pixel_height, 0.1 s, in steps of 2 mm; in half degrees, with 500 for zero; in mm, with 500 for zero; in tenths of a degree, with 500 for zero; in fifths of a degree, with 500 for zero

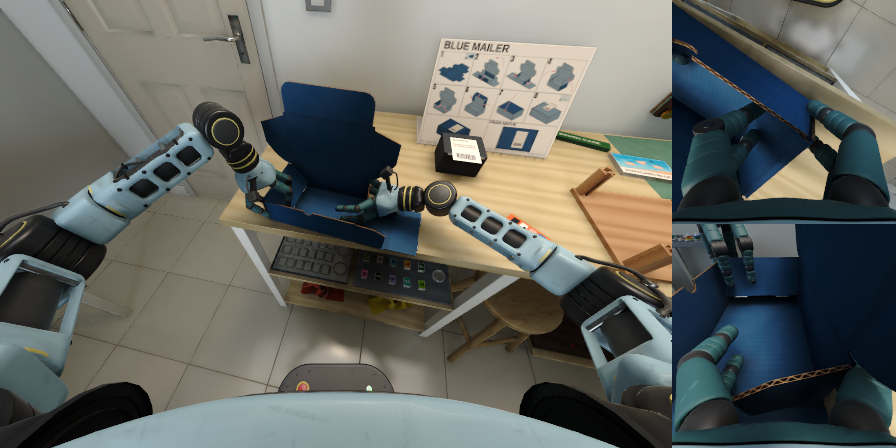R 36 437 418, -89 33 33, 34 -1 94, 95, tips 19 -56 131, 19 56 131, -19 57 131, -19 -56 131. L -151 421 387, 24 97 7, -94 25 -22, 41, tips 19 31 131, 19 -26 130, -19 -35 131, -19 26 130. Base. Head 0 53. Camera 1267, 0 80 60, 100 0 0

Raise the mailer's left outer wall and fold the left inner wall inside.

R348199410504500497499t500499500i500499500m500500500r500513502 L274202420497515514500t499500500i500499500m500506499r500501500 B500500500
